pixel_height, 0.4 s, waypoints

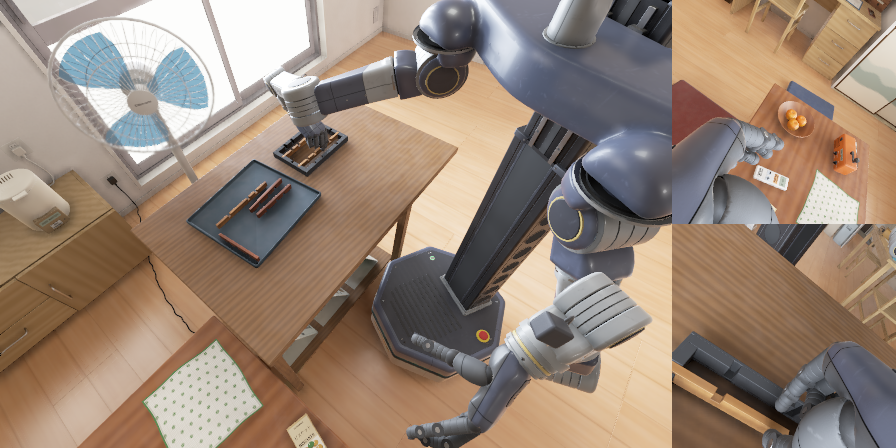R -98 777 859, 6 100 -3, 76 -6 -65, 8, tips 15 31 124, 16 63 125, 7 44 71, -10 39 65, -21 39 59. L 88 509 77, -82 50 26, 12 -30 95, 96, tips 15 12 123, 21 -106 124, 4 -106 125, -13 -107 122, -28 -104 102. Base. Camera 815, -4 82 57, 100 5 0

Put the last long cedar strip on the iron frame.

R316131098502500506500t500500500i500499500m500500504r500501501l500500500 L418384306500500500500 B500500500
